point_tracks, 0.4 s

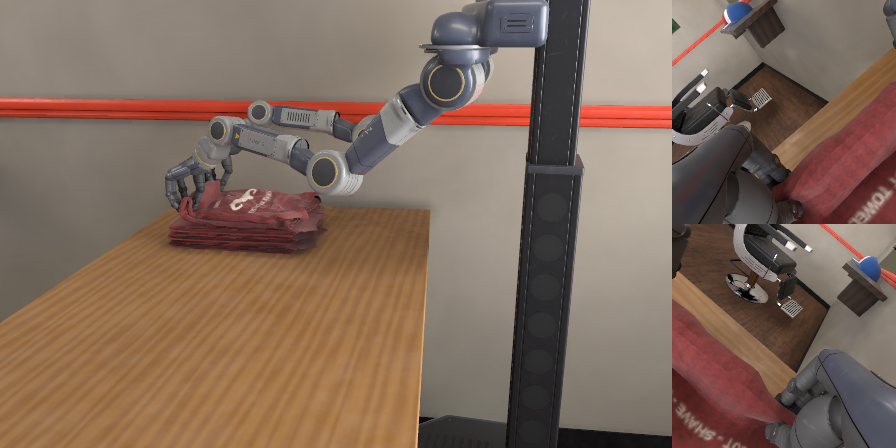R -332 -101 1831, -11 97 20, -99 -10 -7, 4, tips 15 28 124, 21 47 125, 3 47 125, -13 47 122, -27 49 110. L -365 -47 1642, -9 92 38, 94 21 -27, 5, tips 15 -27 124, 21 -47 125, 3 -47 126, -12 -47 122, -28 -49 109. Base. Camera 1309, 0 -96 -28
0: (216.0, 141.7, 1.807)
1: (217.0, 186.3, 1.832)
2: (208.1, 185.4, 1.831)
3: (0.015, 0.028, 0.124)
4: (0.021, 0.047, 0.125)
5: (0.003, 0.047, 0.125)
6: (-0.013, 0.047, 0.122)
7: (-0.027, 0.049, 0.110)
10: (185.4, 156.3, 1.596)
11: (189.5, 204.6, 1.638)
12: (180.5, 202.6, 1.645)
13: (0.015, -0.027, 0.124)
14: (0.021, -0.047, 0.125)
15: (0.003, -0.047, 0.126)
16: (-0.012, -0.047, 0.122)
17: (-0.028, -0.049, 0.109)
base: (0.000, 0.000, 0.000)

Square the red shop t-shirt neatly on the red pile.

0: (214.7, 141.7, 1.808)
1: (214.9, 186.2, 1.833)
2: (207.5, 185.4, 1.832)
3: (0.017, 0.053, 0.116)
4: (0.020, 0.041, 0.122)
5: (0.004, 0.049, 0.124)
6: (-0.014, 0.056, 0.123)
7: (-0.030, 0.058, 0.112)
10: (184.1, 156.3, 1.597)
11: (187.4, 204.4, 1.640)
12: (180.2, 202.8, 1.645)
13: (0.017, -0.052, 0.116)
14: (0.020, -0.041, 0.122)
15: (0.004, -0.049, 0.124)
16: (-0.013, -0.056, 0.123)
17: (-0.030, -0.058, 0.112)
